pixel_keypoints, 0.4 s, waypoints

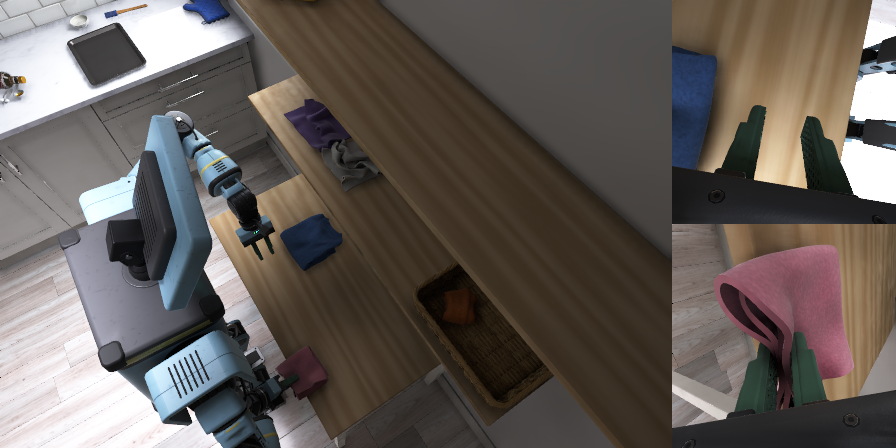R -133 488 1358, 65 -15 75, 45 -71 -53, 12. L -235 98 1452, 26 78 57, -85 47 -26, 31. Base. Camera 2236, -1 -50 -87

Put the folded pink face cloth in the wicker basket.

R426757499455735498458729501 L416500500 B500500500
